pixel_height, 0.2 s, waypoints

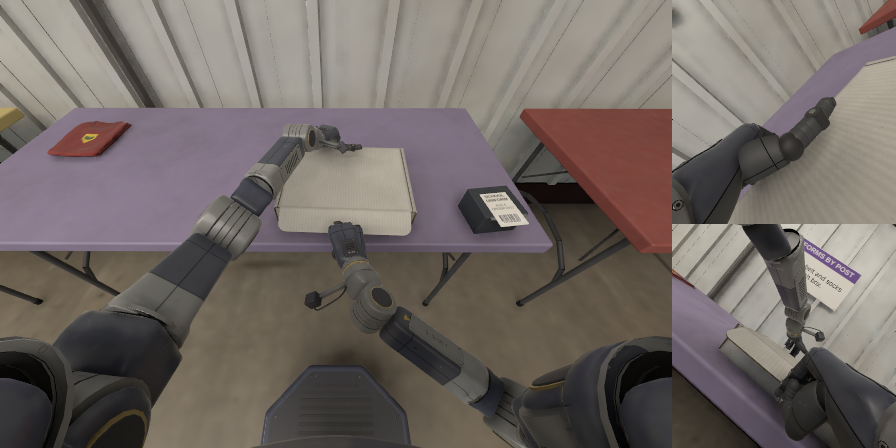R -7 515 357, -17 74 65, -19 -67 72, 0, tips 21 44 80, 18 47 124, 6 43 74, -10 40 66, -22 39 60. L -12 502 696, 12 94 31, -35 34 -87, 4, tips 113 -47 53, 21 -68 125, 4 -64 125, -10 -40 60, -21 -40 54. Base. Camera 560, 0 79 61, 100 0 0

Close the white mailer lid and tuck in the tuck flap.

R332232044501501501500t500500500i499501500m500500500r500500500l500500500 L332151058500502499500t501501499i500501500m500500500r500500500l501500500 B500500500
